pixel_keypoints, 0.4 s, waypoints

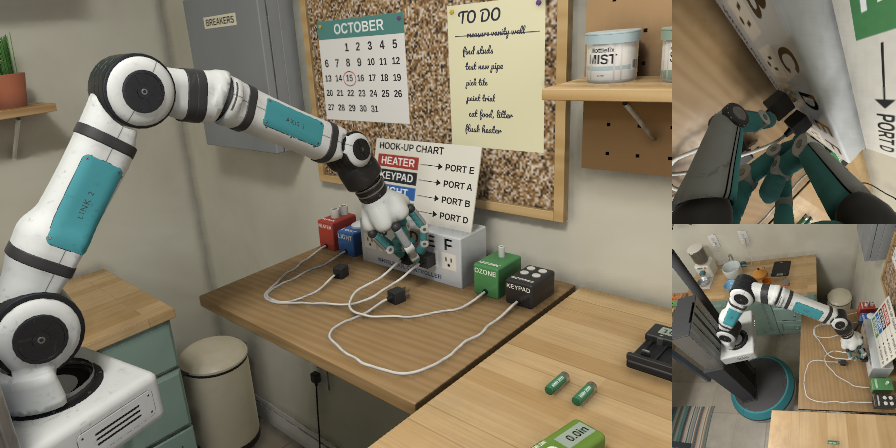R 151 57 1190, 51 76 40, 64 -3 -76, 30, tips 0 -29 146, -20 7 93, 11 16 147, -12 17 146, 13 4 122. Camera 522, -10 -94 -32

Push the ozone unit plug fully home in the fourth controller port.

R548471508566538509587538506t500499501i500500500m500500500r500500500l501500499
